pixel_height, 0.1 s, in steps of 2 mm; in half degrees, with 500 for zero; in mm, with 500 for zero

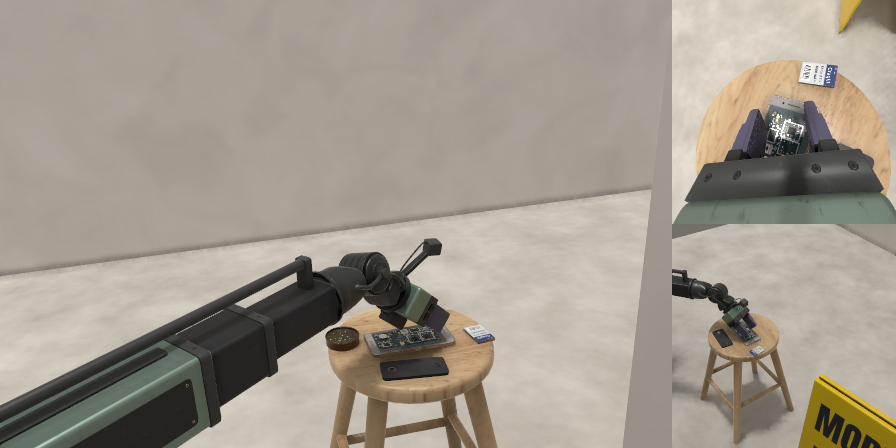R 127 512 932, 60 67 44, 59 0 -81, 48. Camera 1009, -2 33 94, 100 7 0

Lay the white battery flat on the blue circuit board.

R433312249500482500500
